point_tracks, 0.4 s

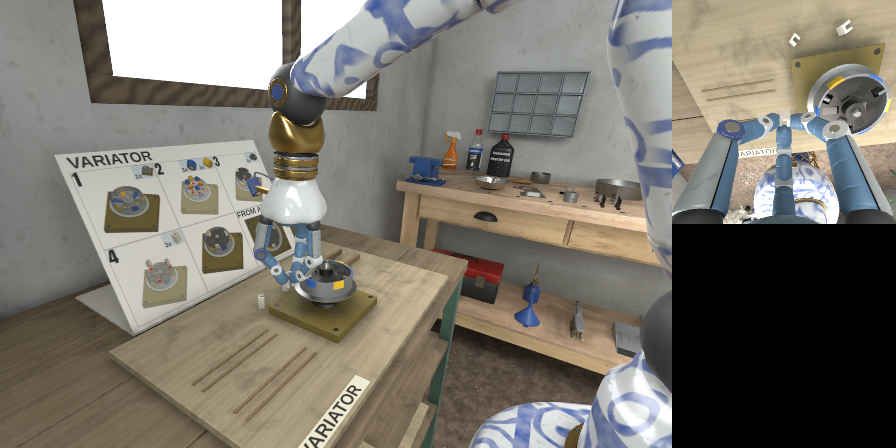R -66 75 514, -8 94 33, 94 -4 34, 5, tips 0 -13 146, 11 8 146, -5 3 142. Base. Camera 356, 5 -95 -32
0: (293.7, 195.5, 0.474)
1: (282.4, 274.5, 0.510)
2: (299.0, 272.9, 0.518)
3: (0.000, -0.013, 0.146)
4: (0.011, 0.008, 0.146)
5: (-0.005, 0.003, 0.142)
base: (0.000, 0.000, 0.000)

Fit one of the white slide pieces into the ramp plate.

0: (344.8, 184.7, 0.511)
1: (332.5, 258.9, 0.548)
2: (343.6, 257.2, 0.557)
3: (0.000, -0.006, 0.143)
4: (0.004, 0.000, 0.141)
